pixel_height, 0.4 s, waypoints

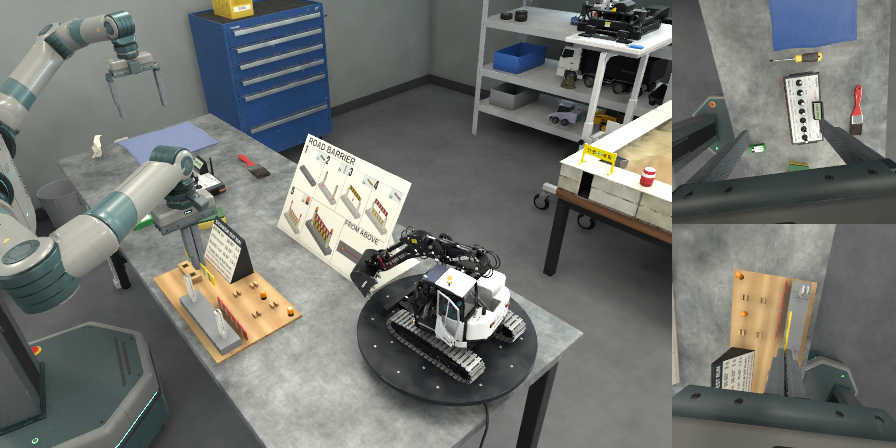R -370 719 951, 0 100 1, -79 0 -61, 2. L -666 573 1602, 0 100 0, 80 0 60, 128. Base. Camera 878, -4 55 83, 100 6 0

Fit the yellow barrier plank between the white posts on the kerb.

R197280142499500500498 L142107305500500500500 B500500500
